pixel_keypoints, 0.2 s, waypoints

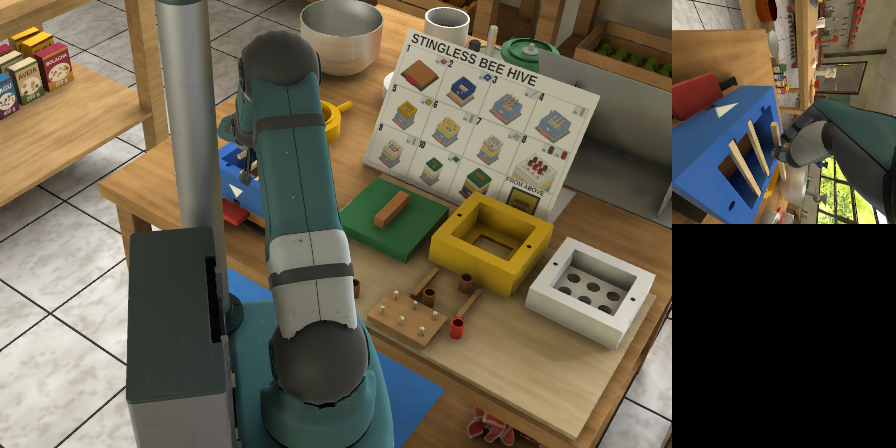R -158 -153 1554, 36 21 91, -81 -41 42, 0, tips 15 39 124, 16 57 126, 6 45 63. Base. Camera 1053, 4 -75 -66

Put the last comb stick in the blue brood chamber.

R389352501425386500414378501t502511496i502490496m500500500 B501500509
